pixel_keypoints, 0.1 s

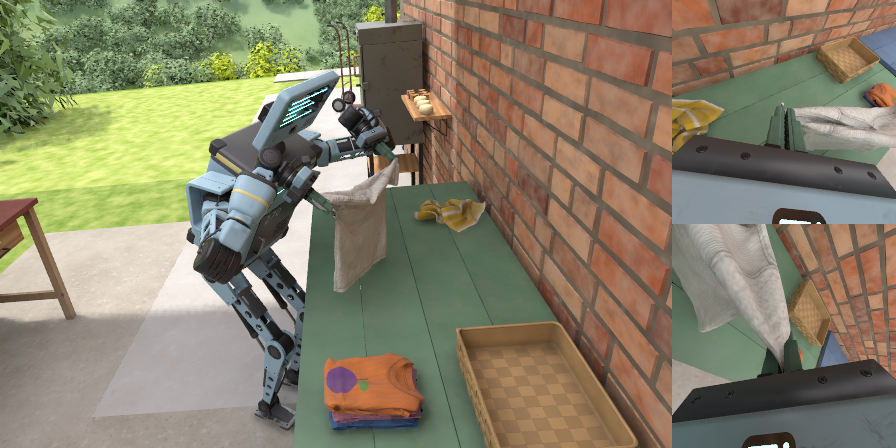R -23 -44 1381, 79 61 3, 45 -54 -71, 3. L 191 -232 1712, 66 70 -25, -66 39 -65, 3. Base. Camera 1717, -9 -89 -45

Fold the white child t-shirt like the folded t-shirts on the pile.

R457436500488480502494471498 L530365500551401498557396502
